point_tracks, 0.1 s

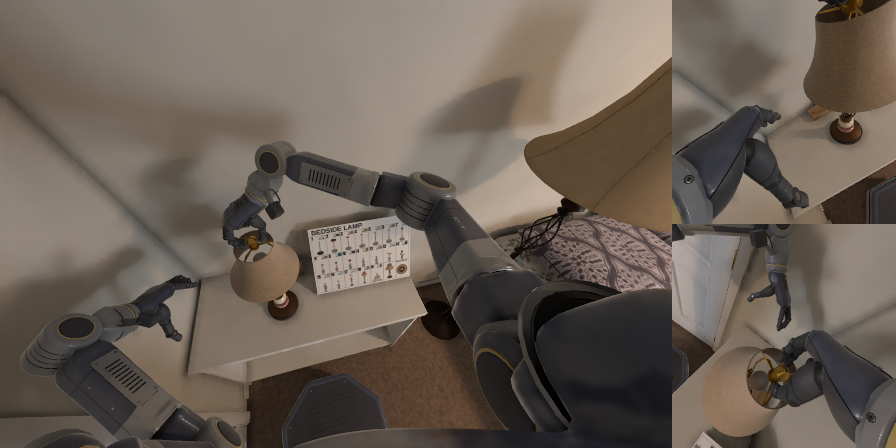R -218 42 575, 1 64 77, -95 24 -19, 34, tips 15 22 124, 24 71 125, 7 72 126, -10 40 65, -21 39 60. L -389 222 585, 21 60 77, 14 76 -63, 96, tips 15 22 117, 21 -115 120, 4 -117 119, -12 -117 115, -28 -113 96. Base. Camera 936, 0 -64 -77
0: (233.3, 206.9, 0.483)
1: (260.7, 236.7, 0.580)
2: (239.2, 242.2, 0.570)
3: (0.015, 0.022, 0.124)
4: (0.024, 0.071, 0.125)
5: (0.007, 0.072, 0.126)
6: (-0.010, 0.040, 0.065)
7: (-0.021, 0.039, 0.060)
10: (146.5, 291.3, 0.492)
11: (179.4, 331.7, 0.548)
12: (191.8, 286.9, 0.621)
13: (0.015, 0.022, 0.117)
14: (0.021, -0.115, 0.120)
15: (0.004, -0.117, 0.119)
16: (-0.012, -0.117, 0.115)
17: (-0.028, -0.113, 0.096)
base: (0.000, 0.000, 0.000)

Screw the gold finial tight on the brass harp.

0: (233.0, 207.1, 0.482)
1: (258.9, 234.0, 0.586)
2: (239.8, 245.3, 0.563)
3: (0.015, 0.023, 0.124)
5: (0.007, 0.073, 0.126)
6: (-0.010, 0.040, 0.066)
10: (146.4, 291.4, 0.492)
11: (179.3, 331.8, 0.549)
12: (191.7, 287.1, 0.621)
14: (0.021, -0.118, 0.117)
16: (-0.012, -0.116, 0.115)
17: (-0.028, -0.113, 0.095)
